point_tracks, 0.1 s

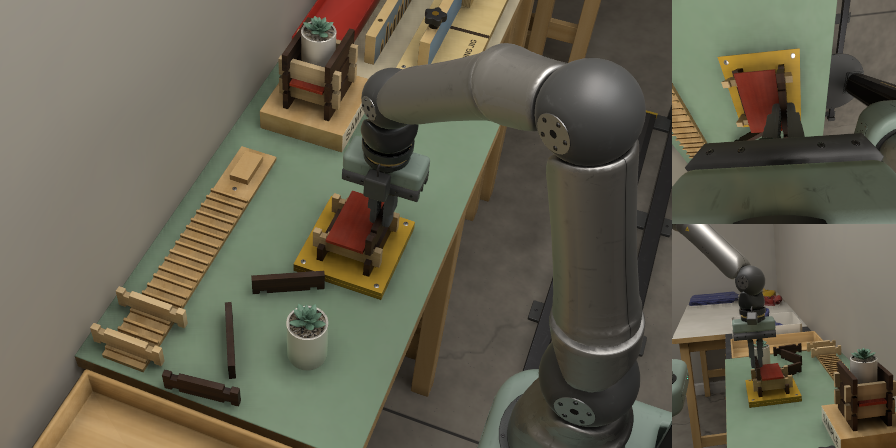R 66 -13 1387, -2 65 76, 93 30 -23, 8. Camera 1135, 2 -65 -76
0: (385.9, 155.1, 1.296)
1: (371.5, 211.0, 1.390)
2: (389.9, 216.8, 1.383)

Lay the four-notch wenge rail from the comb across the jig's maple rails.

0: (385.8, 157.5, 1.299)
1: (374.1, 214.0, 1.392)
2: (387.1, 218.1, 1.388)
